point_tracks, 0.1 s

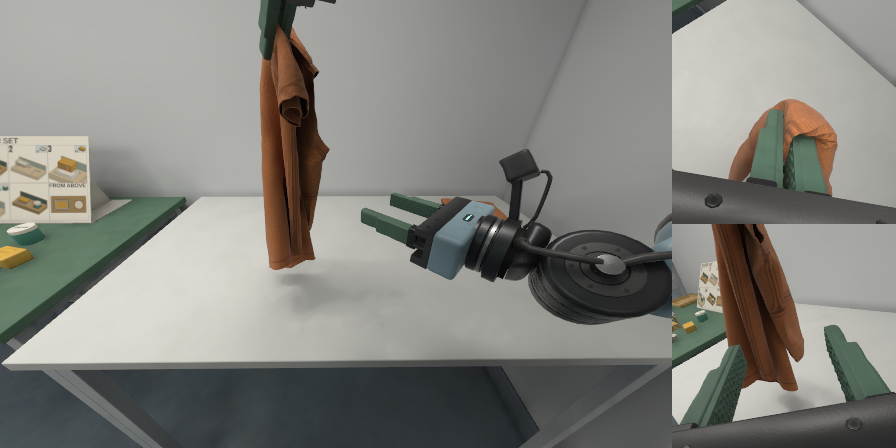R 71 -22 326, -71 -34 62, 70 -37 60, 61. L -85 -236 300, -41 31 86, 82 -29 49, 4. Base. Head 0 31. Camera 1212, 0 -85 -52
0: (474.7, 239.7, 0.252)
1: (366.6, 217.7, 0.301)
2: (399.1, 199.0, 0.351)
10: (292.9, -90.2, 0.196)
11: (279.3, 46.4, 0.306)
12: (262.0, 44.7, 0.294)
base: (0.000, 0.000, 0.000)
head: (0.000, 0.547)

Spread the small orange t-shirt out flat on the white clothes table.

0: (461.7, 239.0, 0.260)
1: (359.2, 217.3, 0.310)
2: (390.8, 199.7, 0.358)
10: (293.1, -90.4, 0.196)
11: (278.1, 46.1, 0.305)
12: (263.3, 44.6, 0.295)
